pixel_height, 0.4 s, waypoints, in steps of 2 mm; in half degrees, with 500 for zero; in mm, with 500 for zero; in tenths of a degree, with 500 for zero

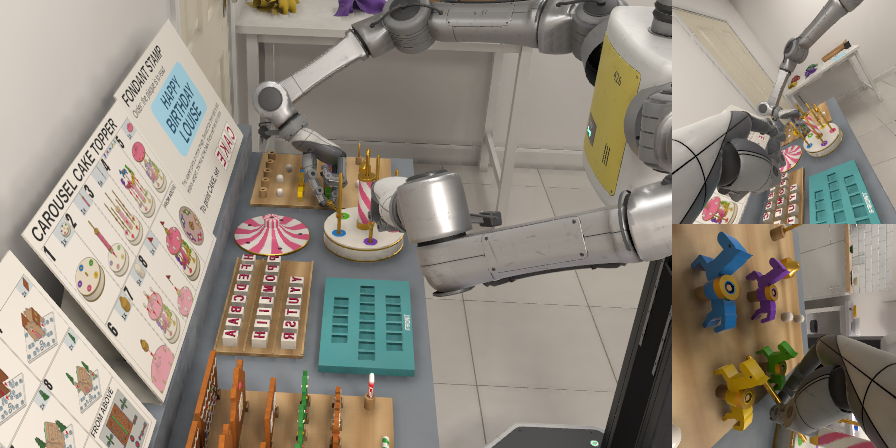R 6 837 1493, 10 76 -64, 94 13 31, 0, tips 17 43 134, 17 61 135, 7 47 77, -11 44 69. L 105 631 1011, -8 94 33, 22 34 -91, 0, tips 27 -85 102, 31 -119 131, 5 -44 70, -10 -41 63. Base. Camera 1768, 2 51 86, 100 -3 0

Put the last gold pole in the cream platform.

R326185481t501513495i502487495m500500495r500500495 L394238569t500500500m500500499r500500500 B500500500
